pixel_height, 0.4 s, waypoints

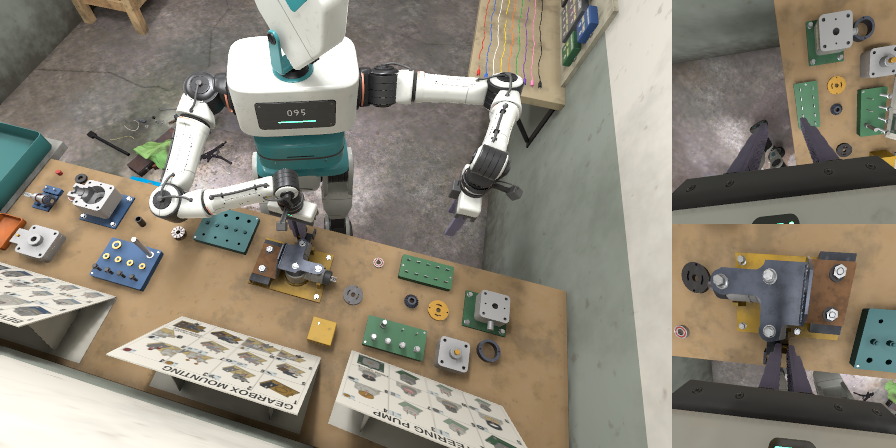R -89 1017 509, 6 100 -2, -94 7 33, 11. L 332 877 481, 0 100 1, -26 1 -96, 60. Base. Camera 1090, 2 88 47, 100 -2 0

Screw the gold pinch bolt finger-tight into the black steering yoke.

R299233072500500501515 L451220213 B500500500
